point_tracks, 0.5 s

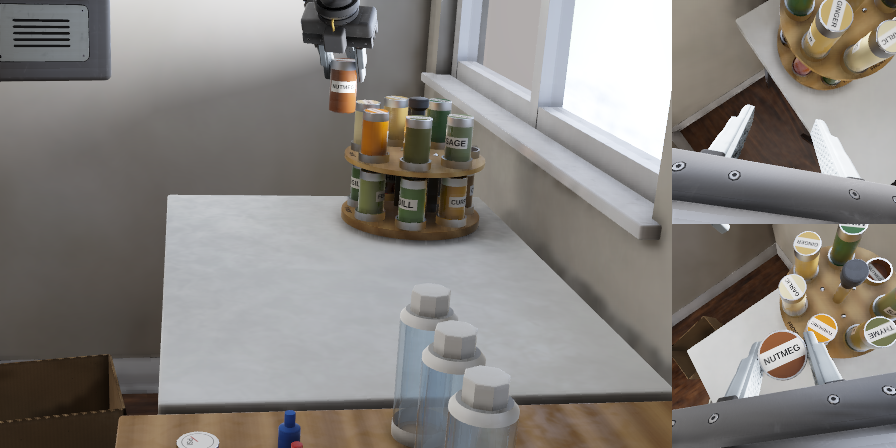R 14 -249 1611, 9 63 77, 97 12 -21, 43. L 20 -284 1874, 32 95 1, -61 21 -76, 64. Camera 514, 5 -95 -30
0: (337.2, 11.9, 1.519)
1: (325.0, 68.7, 1.618)
2: (362.6, 72.1, 1.605)
10: (325.1, 13.3, 1.873)
11: (331.8, 75.4, 1.842)
12: (358.5, 71.2, 1.906)

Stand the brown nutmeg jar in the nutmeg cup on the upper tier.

0: (403.5, -7.2, 1.550)
1: (392.9, 50.0, 1.648)
2: (425.1, 52.9, 1.633)
10: (316.1, 12.5, 1.896)
11: (321.9, 74.4, 1.867)
12: (347.7, 70.3, 1.932)
